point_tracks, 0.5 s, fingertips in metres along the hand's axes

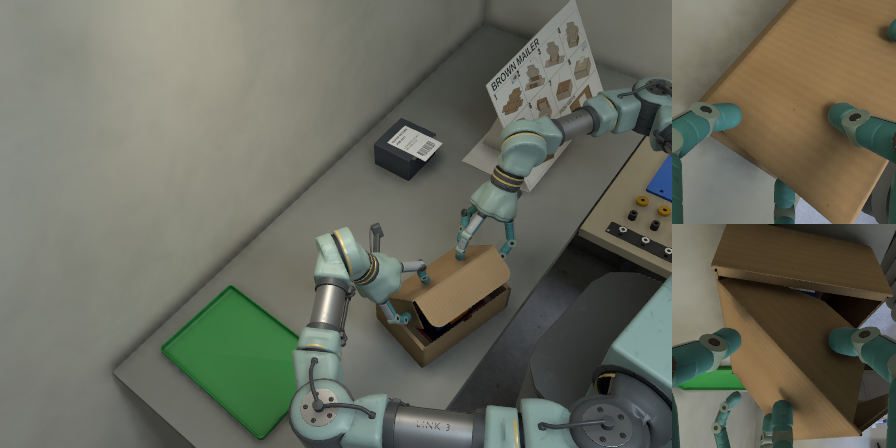R 277 51 1310, -31 84 44, 31 53 -79, 74, tips 0 -44 146, 39 23 146, -40 22 147. L 136 134 1258, 55 35 76, 75 -61 -26, 74, tips 0 45 146, 38 -22 147, -40 -22 147. Base. Camera 1208, -8 -63 -77
0: (496.4, 197.3, 1.257)
1: (460.8, 235.6, 1.347)
2: (483.0, 261.5, 1.273)
3 thumb: (0.000, -0.044, 0.146)
4 index: (0.039, 0.023, 0.146)
5 middle: (-0.040, 0.022, 0.147)
10: (373.2, 273.9, 1.168)
11: (423.3, 277.5, 1.246)
12: (386.0, 305.7, 1.271)
13 thumb: (0.000, 0.045, 0.146)
14 index: (0.038, -0.022, 0.147)
15 middle: (-0.040, -0.022, 0.147)
base: (0.000, 0.000, 0.000)

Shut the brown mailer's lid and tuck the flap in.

0: (497.2, 201.8, 1.259)
1: (461.9, 240.0, 1.348)
2: (484.6, 265.3, 1.278)
4 index: (0.036, 0.023, 0.146)
5 middle: (-0.036, 0.024, 0.147)
10: (375.7, 277.6, 1.171)
11: (424.7, 283.1, 1.249)
12: (387.7, 308.5, 1.274)
13 thumb: (0.000, 0.043, 0.147)
14 index: (0.039, -0.022, 0.147)
15 middle: (-0.037, -0.020, 0.147)
